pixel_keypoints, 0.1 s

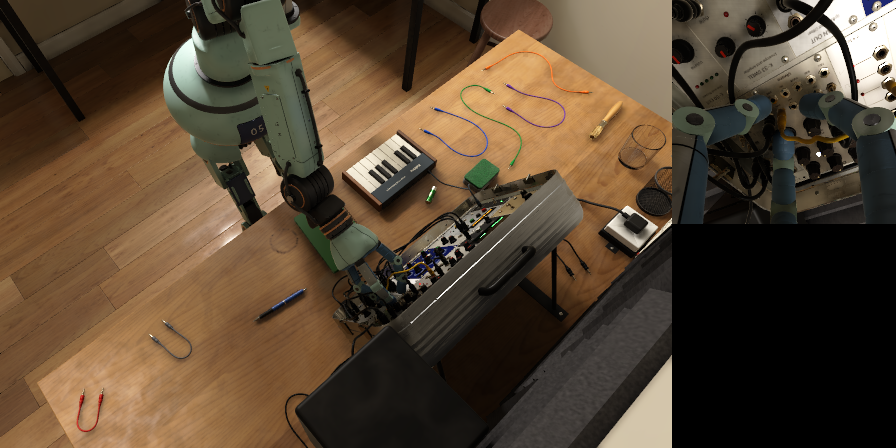R 100 131 942, 61 79 8, 62 -41 -66, 24, tips 0 -20 147, 19 11 147, -16 9 146. Base. Camera 1099, -3 -50 -87

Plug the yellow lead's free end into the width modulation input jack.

R513527500542611503563595496t500497500i502503499m490508502 B500500500
